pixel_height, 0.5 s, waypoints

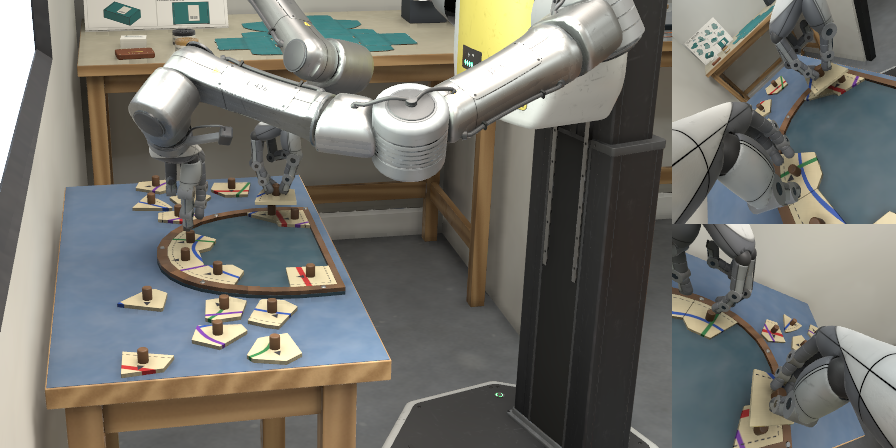R -91 609 1734, 0 100 1, -92 0 38, 6, tips 17 39 135, 26 61 136, 7 62 135, -11 45 64. L -217 617 1608, 0 100 0, -2 0 -100, 29, tips 15 -28 134, 26 -74 135, 7 -74 136, -11 -43 70. Base. Camera 679, 0 36 93, 100 -1 0

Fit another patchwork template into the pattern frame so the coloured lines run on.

R271206070499416500494t500506499i500497499m500498499r500500501 L198237070500479500501t500500500i499500500m500500500r500500501 B500500500
